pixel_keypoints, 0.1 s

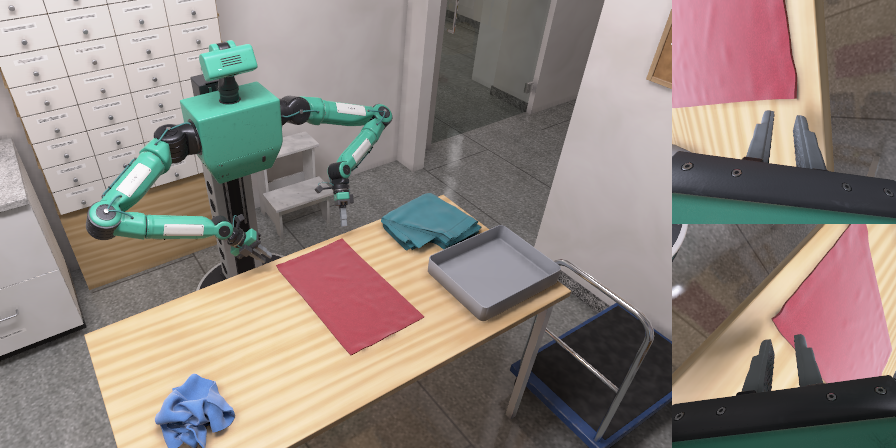R -258 120 1961, 66 52 55, 74 -55 -38, 22. L 32 -1 2117, 9 100 0, -12 1 99, 22. Base. Camera 1369, -1 -79 -62

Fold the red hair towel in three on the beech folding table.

R404521498425551499433542499 L504451498506496499508497499
